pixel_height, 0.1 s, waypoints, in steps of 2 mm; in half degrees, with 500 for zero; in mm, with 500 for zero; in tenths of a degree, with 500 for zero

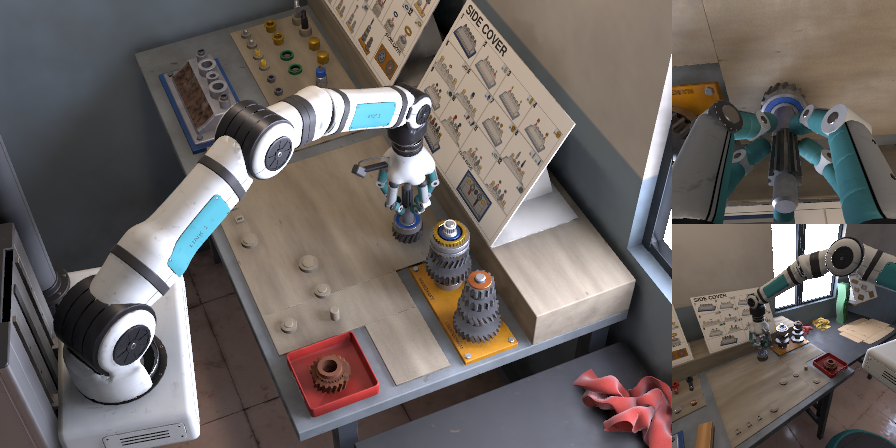R 59 1503 1437, 0 100 0, 60 0 80, 28, tips 0 -23 145, 20 -7 145, 12 17 145, -13 18 144, -20 -7 145. Base. Camera 2407, -4 74 68, 100 6 0

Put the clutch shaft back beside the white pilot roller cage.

R407205444501500499508t500497502i505498502m503504502r497503502l495499502 B500500500
